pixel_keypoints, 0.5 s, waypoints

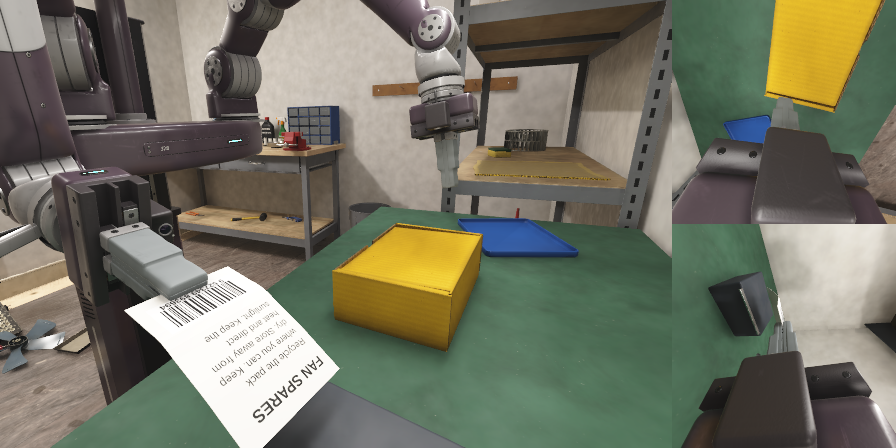R -106 42 239, 81 35 -48, 15 -90 -40, 0. L 181 -70 563, 12 99 8, -85 6 53, 0. Base. Camera 1126, -2 -96 -29

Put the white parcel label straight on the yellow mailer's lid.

R379457784461527849463506865 L605319501605434503620431498 B500500500
